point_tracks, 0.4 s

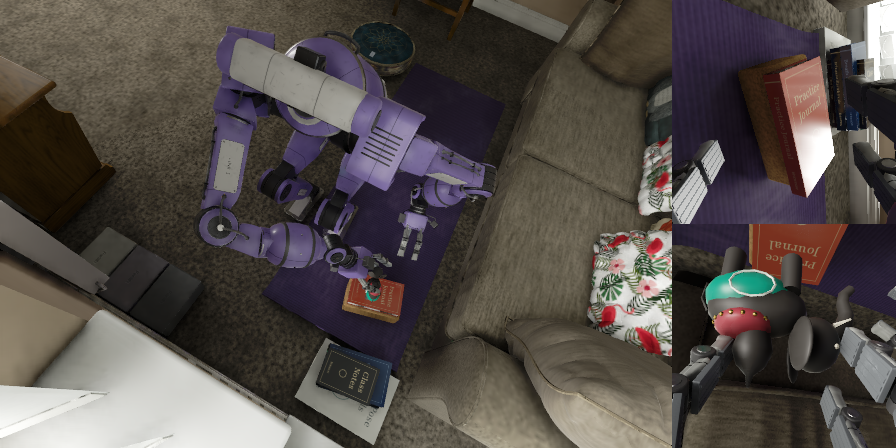R 142 179 1196, 61 43 66, 23 -90 37, 82. L 277 115 1414, -26 96 11, -2 10 -99, 104. Camera 1446, 13 -45 -88
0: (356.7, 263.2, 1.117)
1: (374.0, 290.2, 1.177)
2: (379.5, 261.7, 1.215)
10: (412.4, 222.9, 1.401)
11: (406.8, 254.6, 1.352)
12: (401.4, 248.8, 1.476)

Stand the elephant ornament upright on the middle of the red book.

0: (362.4, 269.7, 1.188)
1: (380.3, 290.8, 1.256)
2: (381.4, 265.9, 1.291)
